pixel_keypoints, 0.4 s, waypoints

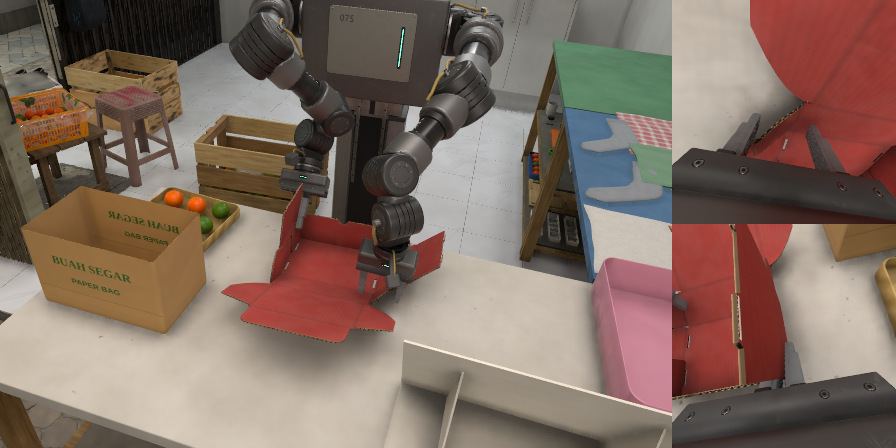R -93 -2 1215, -20 98 -8, -97 -18 17, 5. L 90 139 1074, -9 72 69, -96 -24 12, 65. Base. Camera 1533, 6 -82 -57

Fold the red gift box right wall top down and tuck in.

R470424500463500501455498500 L542529501519583500548595502
